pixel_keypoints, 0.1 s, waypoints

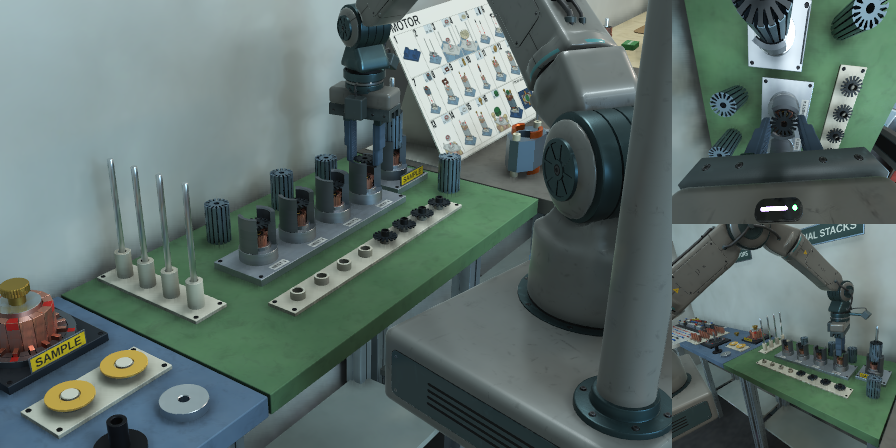R 49 -117 1501, 2 90 43, 89 18 -42, 38. Camera 1407, -1 -90 -43

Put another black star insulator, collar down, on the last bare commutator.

R527310505515407504541414506
